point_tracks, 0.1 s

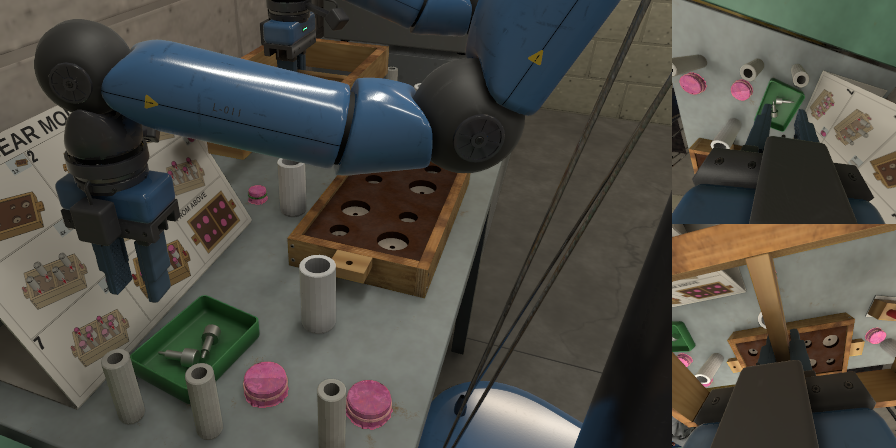R -72 -220 948, 0 83 56, 36 -52 78, 19. L -204 59 584, 0 83 55, -96 -15 23, 35. Base. Camera 555, 0 -83 -55
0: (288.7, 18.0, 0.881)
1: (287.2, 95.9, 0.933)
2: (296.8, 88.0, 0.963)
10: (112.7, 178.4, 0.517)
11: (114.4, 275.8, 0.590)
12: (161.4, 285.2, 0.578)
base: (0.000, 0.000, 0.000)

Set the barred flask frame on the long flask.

0: (288.9, 17.2, 0.880)
1: (289.6, 93.3, 0.939)
2: (294.6, 89.2, 0.955)
10: (112.8, 178.3, 0.517)
11: (114.4, 275.7, 0.590)
12: (161.4, 285.1, 0.577)
base: (0.006, 0.044, 0.002)
